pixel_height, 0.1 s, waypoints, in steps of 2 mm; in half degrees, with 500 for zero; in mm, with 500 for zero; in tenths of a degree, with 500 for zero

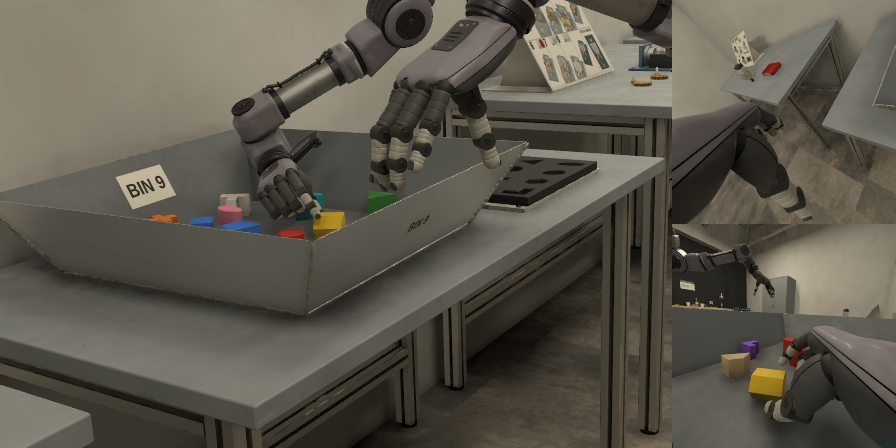R -53 396 1508, 51 70 -50, -26 -43 -86, 34, tips 15 12 124, 24 80 126, 5 43 75, -11 40 66, -27 37 60. L 85 193 909, 0 100 0, 91 0 42, 96, tips 15 12 123, 26 -105 124, 5 -106 125, -16 -106 122, -40 -102 103. Base. Camera 1149, -1 26 97, 100 6 0

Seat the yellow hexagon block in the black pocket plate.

R316219375501500500493t500505500i500495500m500501500r500500500l500500500 L437164478 B500500500
